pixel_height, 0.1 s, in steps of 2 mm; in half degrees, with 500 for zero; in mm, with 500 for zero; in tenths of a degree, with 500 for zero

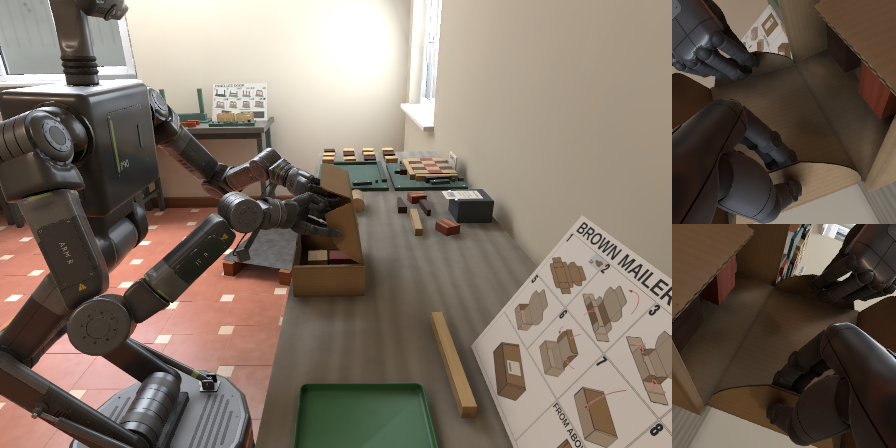R -7 375 851, 93 35 -6, 7 0 100, 0, tips 14 33 124, 21 47 123, 5 45 123, -10 43 55, -22 42 50. L -8 375 1024, 93 35 7, -8 0 100, 0, tips 13 -31 124, 23 -46 124, 6 -46 122, -10 -43 56, -22 -42 51. Base. Camera 1304, -1 39 92, 100 2 0

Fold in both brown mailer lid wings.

R329235458499499496500t504520493i499493497m500497498r500499500l501499501 L330207458500501496500t505477492i498508496m499504498r500500500l500500500 B500500500
